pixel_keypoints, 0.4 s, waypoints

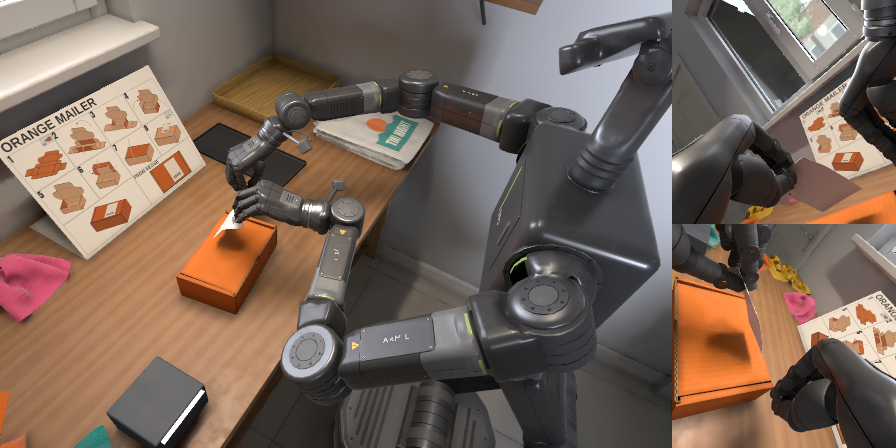R -218 -81 1042, -22 72 66, -83 22 -52, 0, tips 14 39 124, 21 48 125, 4 49 125, -12 51 122, -28 53 109. L -194 -33 912, -84 27 47, 52 65 55, 0, tips 16 -41 123, 21 -51 126, 5 -52 125, -12 -47 121, -27 -49 109. Base. Camera 856, 10 -68 -73

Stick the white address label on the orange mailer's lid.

R413386500412447500405449500t500504499i500501500m500500500r500500500l500501500 L457474545415504538410495538t500489496i499510496m500504498r500500500l500499500 B500500500
